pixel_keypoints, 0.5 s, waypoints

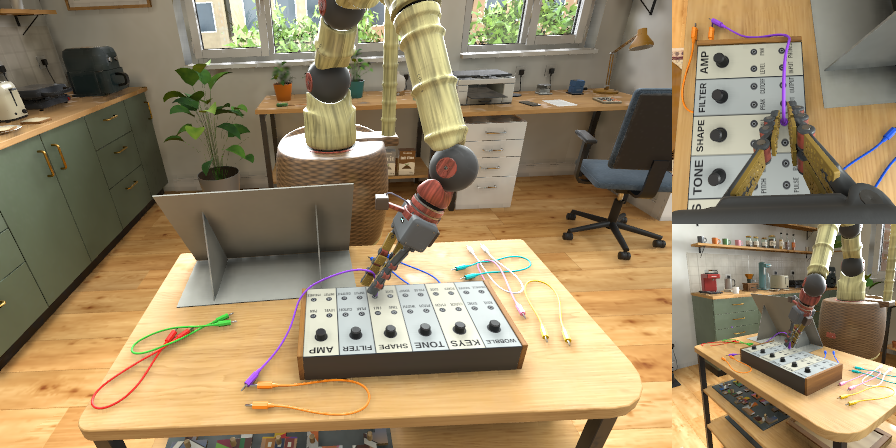R 79 121 779, -45 79 42, -3 -48 88, 11. Base. Camera 576, -4 -88 -48

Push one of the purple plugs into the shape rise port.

R565516497538591503538580496 B500500500
